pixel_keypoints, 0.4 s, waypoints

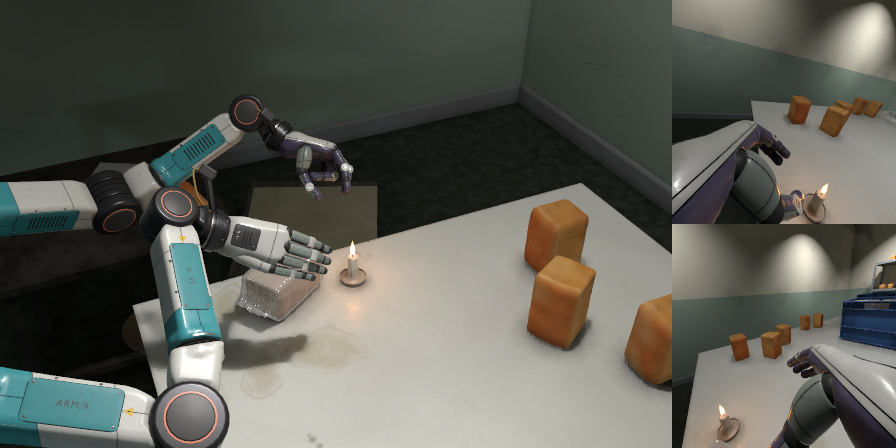R -69 38 1212, 44 24 87, 86 16 -48, 93, tips 15 -16 119, 21 110 116, 4 111 120, -12 111 116, -28 108 94. L -9 -66 1417, 31 93 -19, -92 25 -30, 44, tips 15 -18 121, 24 -77 122, 7 -77 123, -9 -32 78, -18 -31 70. Camera 932, -2 -81 -59

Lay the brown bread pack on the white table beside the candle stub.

R418508500t500500500i500500499m500500500r500500500l500500500 L476361500480451501508441500t500499500i500499500m500500500r500500500l500500501
